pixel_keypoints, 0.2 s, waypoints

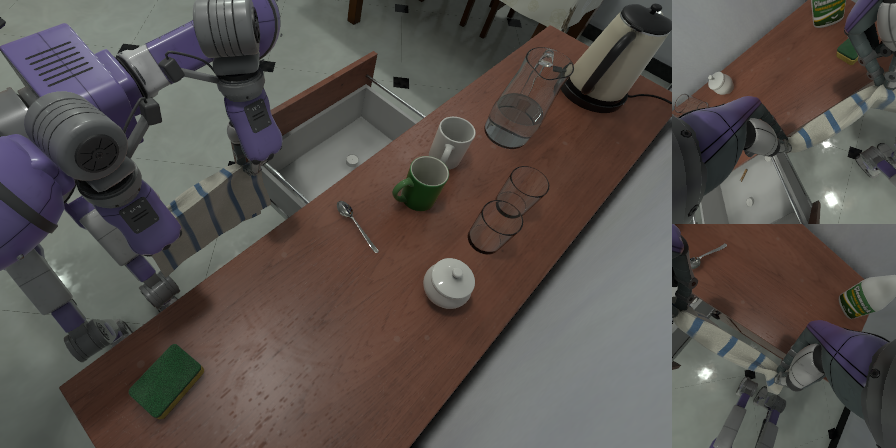R -276 -1 598, -44 6 90, 55 81 22, 0, tips 15 36 125, 17 50 125, 6 45 63, -10 43 55. L -159 -109 669, -38 23 89, -59 -81 -4, 0, tips 16 -48 124, 16 -64 125, 6 -45 63, -10 -44 56. Camera 1545, 8 -52 -85

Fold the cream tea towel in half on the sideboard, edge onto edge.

R320493545312490535319506536t501513496i503485494m500500500r500500500 L414361536396397530403410530t501490496i502511497m500500500r500500500
